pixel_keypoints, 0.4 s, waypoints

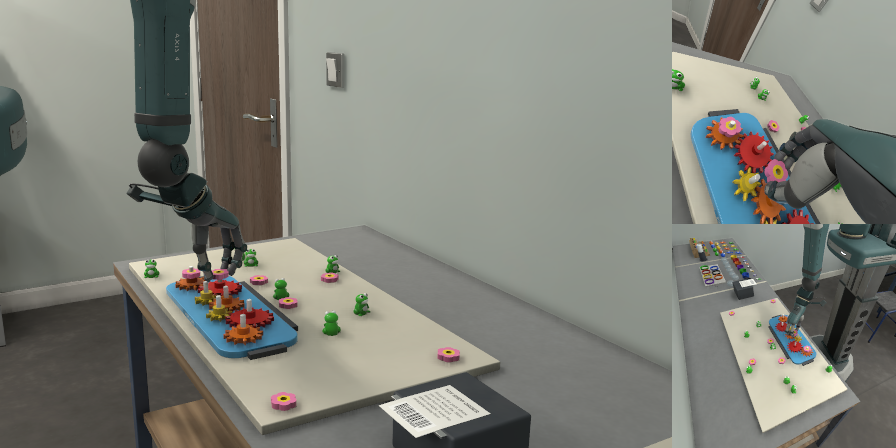R -202 78 1265, 0 96 27, 61 -22 76, 28, tips 15 26 124, 24 69 125, 6 68 125. Base. Camera 503, 0 -96 -27

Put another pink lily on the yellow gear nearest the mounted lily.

R365467498362573503376565494t501511497i500495499m500496499
